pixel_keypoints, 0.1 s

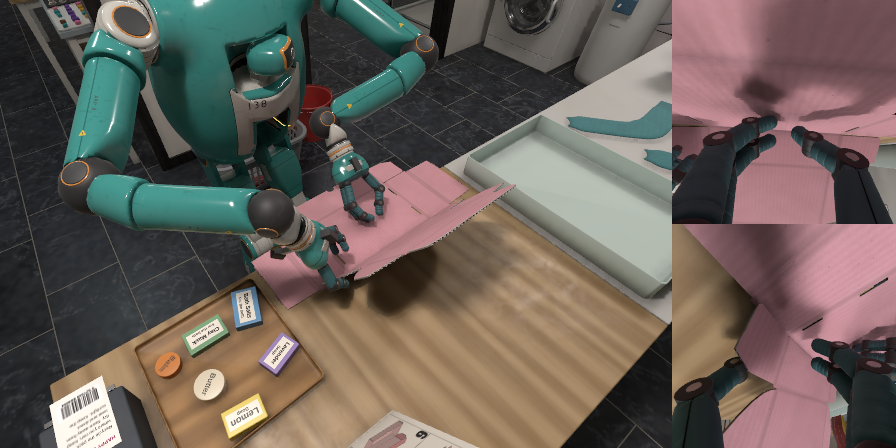R 10 82 761, 46 42 78, -11 -85 52, 60, tips 0 -39 146, 12 38 146, -12 38 147. L 86 -26 891, 47 88 7, 79 -46 41, 15, tips 0 17 145, 12 -15 147, -12 -16 147. Base. Camera 1480, -2 -66 -75

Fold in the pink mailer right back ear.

R465505508499566508494518505t500500500i500500501m500500500 L511419507542480511529493507t500500500i500483505m500500500 B500500500
